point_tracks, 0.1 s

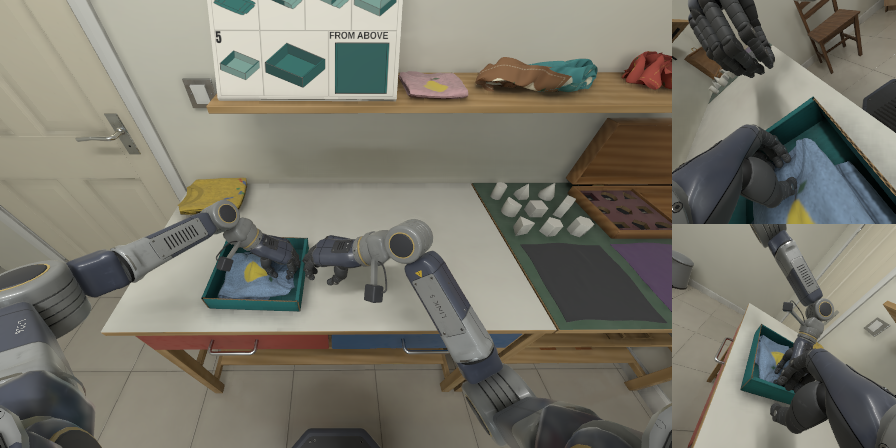R -32 122 602, -23 62 75, -92 -39 3, 27, tips 14 26 124, 21 68 125, 4 68 126, -12 69 122, -27 70 109. L -152 140 734, -2 70 72, -100 1 -3, 21, tips 15 -29 124, 21 -65 126, 4 -65 125, -13 -66 122, -27 -68 109. Base. Head 0 46. Camera 1446, 0 -70 -72
0: (332.9, 247.9, 0.512)
1: (330.5, 280.5, 0.601)
2: (311.5, 272.4, 0.603)
3: (0.014, 0.026, 0.124)
4: (0.021, 0.068, 0.125)
5: (0.004, 0.068, 0.126)
6: (-0.012, 0.069, 0.122)
7: (-0.027, 0.070, 0.109)
10: (274.1, 245.8, 0.647)
11: (273.2, 273.2, 0.733)
12: (288.0, 273.0, 0.734)
13: (0.015, -0.029, 0.124)
14: (0.021, -0.065, 0.126)
15: (0.004, -0.065, 0.125)
16: (-0.013, -0.066, 0.122)
17: (-0.027, -0.068, 0.109)
base: (0.000, 0.000, 0.000)
head: (-0.001, 0.799)

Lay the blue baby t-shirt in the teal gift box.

0: (332.8, 247.8, 0.512)
1: (330.5, 280.5, 0.602)
2: (311.4, 272.3, 0.603)
3: (0.015, 0.027, 0.125)
7: (-0.028, 0.070, 0.109)
10: (274.1, 246.2, 0.648)
11: (273.9, 273.5, 0.734)
12: (287.4, 273.3, 0.735)
13: (0.015, -0.031, 0.125)
14: (0.021, -0.060, 0.126)
15: (0.004, -0.061, 0.126)
16: (-0.013, -0.061, 0.122)
17: (-0.027, -0.064, 0.109)
head: (-0.001, 0.797)
